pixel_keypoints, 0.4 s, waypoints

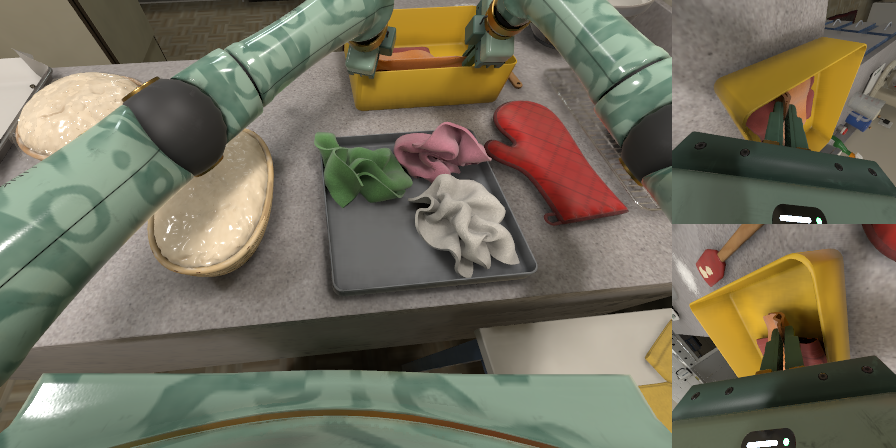R 281 -350 601, 0 -6 100, 0 100 6, 5. L 74 -331 573, 21 -18 96, 23 -95 -23, 5. Base. Head 0 60. Camera 418, 0 -50 -87

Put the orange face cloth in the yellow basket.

R665197497631238497631267498 L529211496538238494533269500 B500500500
